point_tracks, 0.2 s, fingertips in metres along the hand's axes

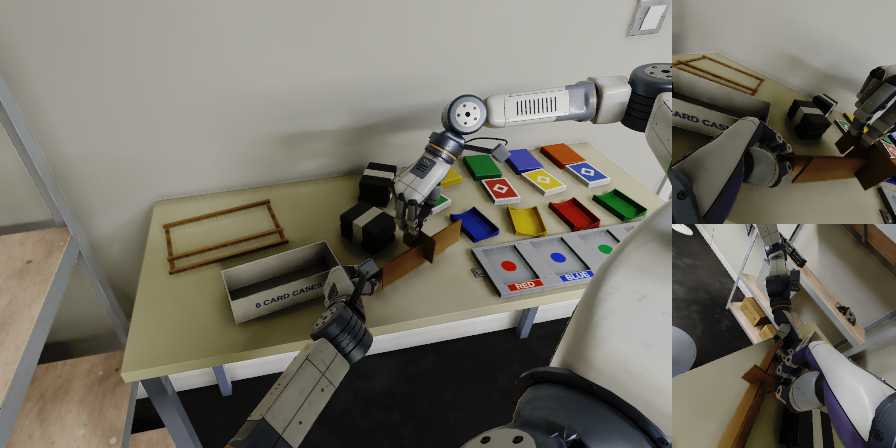R 150 7 854, -2 80 59, -79 35 -51, 0, tips 15 40 123, 24 53 125, 6 52 125, -10 42 56, -22 42 51. L 68 107 859, 64 2 76, 68 44 -59, 0, tips 15 -39 124, 24 -52 126, 6 -53 125, -10 -43 56, -22 -42 51. Base. Camera 671, -3 -78 -63
0: (422.2, 171.8, 0.782)
1: (417.1, 224.8, 0.859)
2: (409.7, 228.5, 0.849)
3 thumb: (0.015, 0.040, 0.123)
4 index: (0.024, 0.053, 0.125)
5 middle: (0.006, 0.052, 0.125)
6 ring: (-0.010, 0.042, 0.056)
7 little: (-0.022, 0.042, 0.051)
10: (329.4, 284.1, 0.767)
11: (374.1, 281.7, 0.853)
12: (366.6, 276.3, 0.864)
13 thumb: (0.015, -0.039, 0.124)
14 index: (0.024, -0.052, 0.126)
15 middle: (0.006, -0.053, 0.125)
16 ring: (-0.010, -0.043, 0.056)
17 little: (-0.022, -0.042, 0.051)
base: (0.000, 0.000, 0.000)

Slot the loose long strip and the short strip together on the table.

0: (422.3, 171.8, 0.782)
1: (417.1, 224.8, 0.859)
2: (409.7, 228.5, 0.849)
3 thumb: (0.018, 0.062, 0.113)
4 index: (0.021, 0.042, 0.120)
5 middle: (0.005, 0.041, 0.119)
6 ring: (-0.011, 0.042, 0.056)
7 little: (-0.021, 0.041, 0.052)
10: (329.4, 284.0, 0.767)
11: (374.2, 281.6, 0.852)
12: (366.5, 276.2, 0.864)
13 thumb: (0.018, -0.056, 0.118)
14 index: (0.022, -0.044, 0.122)
15 middle: (0.006, -0.046, 0.121)
